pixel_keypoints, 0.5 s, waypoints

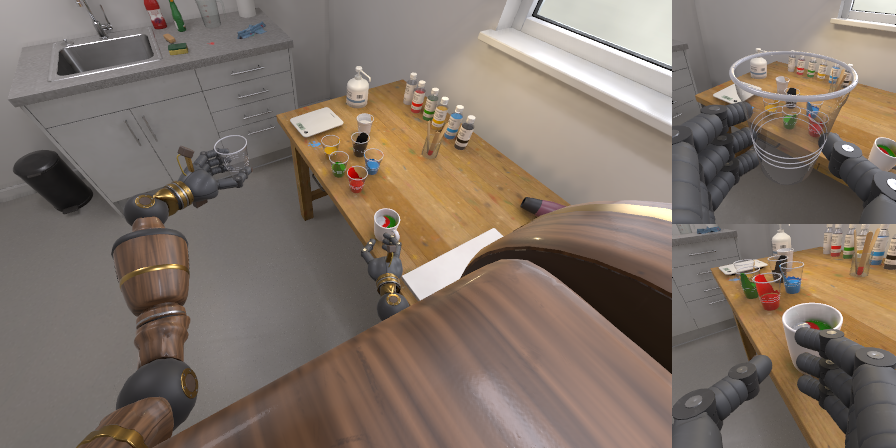R 129 57 873, -2 -61 79, 100 -1 2, 20, tips 0 -19 145, 23 18 146, 0 18 146, -23 18 146. L -256 -148 744, 52 -53 67, 84 43 -32, 52, tips 0 38 145, 23 -34 146, 0 -31 147, -23 -27 147. Camera 851, 0 -61 -79

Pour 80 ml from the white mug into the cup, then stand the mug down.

R543564524542525531558532519t500500500i500500500m500500500r500500500 L359443500407417503390405497t500495499i500503500m500504500r500502499
